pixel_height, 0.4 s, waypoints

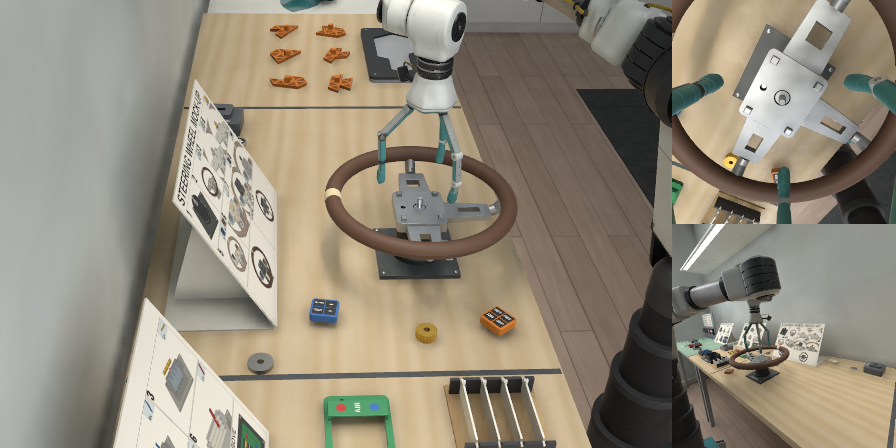R 176 782 1262, 0 100 0, 100 0 5, 138, tips 0 -76 199, 65 38 200, -65 38 199. Base. Camera 957, 1 58 82, 100 -2 0

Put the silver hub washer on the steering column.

R409186174500497500474t500515500i489493500m512493500 B500500500
